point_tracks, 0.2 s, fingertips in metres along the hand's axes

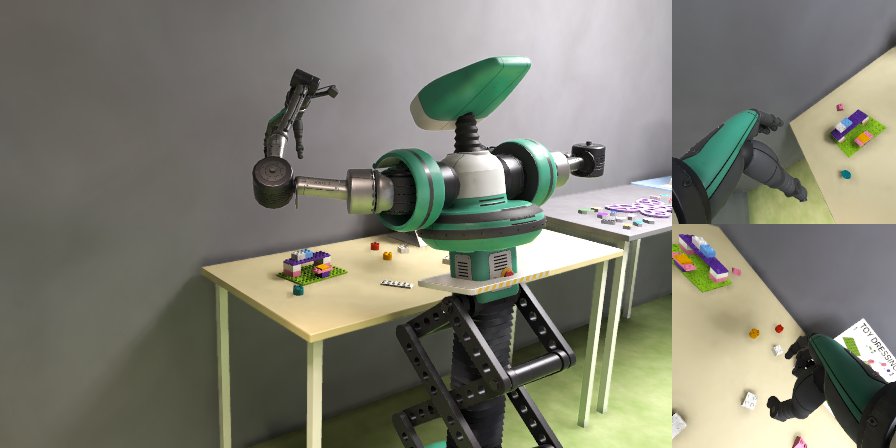R 354 -48 2200, -2 96 26, -81 -17 56, 44, tips 15 6 120, 15 87 121, 6 43 74, -10 40 66, -21 39 59. L -130 -201 1848, -2 97 24, 57 21 -79, 96, tips 15 12 123, 21 -106 124, 4 -106 125, -13 -107 122, -28 -104 102. Base. Camera 1428, 2 -97 -25
0: (443.6, 173.2, 2.168)
1: (450.2, 210.2, 2.182)
2: (432.8, 207.2, 2.218)
3 thumb: (0.015, 0.006, 0.120)
4 index: (0.015, 0.087, 0.121)
5 middle: (0.006, 0.043, 0.074)
6 ring: (-0.010, 0.040, 0.066)
7 little: (-0.021, 0.039, 0.059)
10: (288.4, 107.5, 1.819)
11: (299.3, 153.7, 1.802)
12: (278.0, 148.5, 1.894)
13 thumb: (0.015, 0.012, 0.123)
14 index: (0.021, -0.106, 0.124)
15 middle: (0.004, -0.106, 0.125)
16 ring: (-0.013, -0.107, 0.122)
17 little: (-0.028, -0.104, 0.102)
base: (0.000, 0.000, 0.000)

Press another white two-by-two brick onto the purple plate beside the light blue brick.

0: (451.0, 186.3, 2.188)
1: (457.6, 222.8, 2.202)
2: (440.2, 219.8, 2.237)
6 ring: (-0.010, 0.040, 0.065)
10: (288.4, 107.6, 1.819)
11: (299.2, 153.7, 1.802)
12: (277.9, 148.5, 1.894)
